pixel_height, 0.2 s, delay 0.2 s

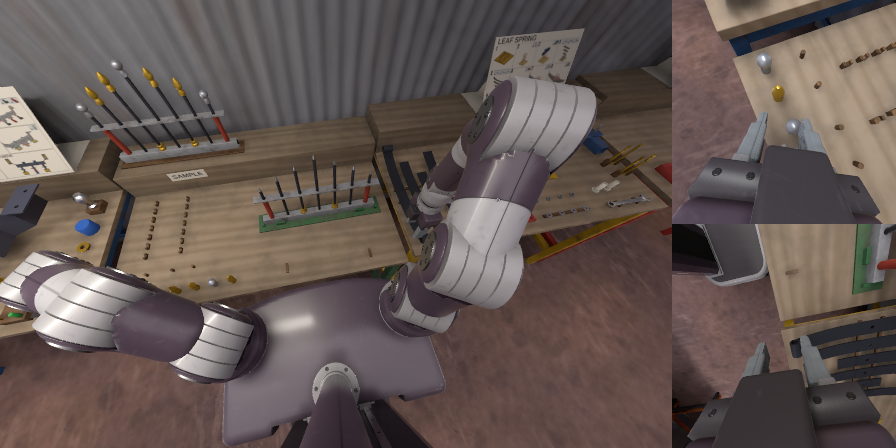R 248 630 337, 0 100 -1, -18 1 98, 46. L -681 818 165, -57 80 18, 36 5 93, 46. Base. Camera 906, 0 87 48, 100 0 0

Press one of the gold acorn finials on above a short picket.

R414226276500500500500 L132298078507489505503 B500500500
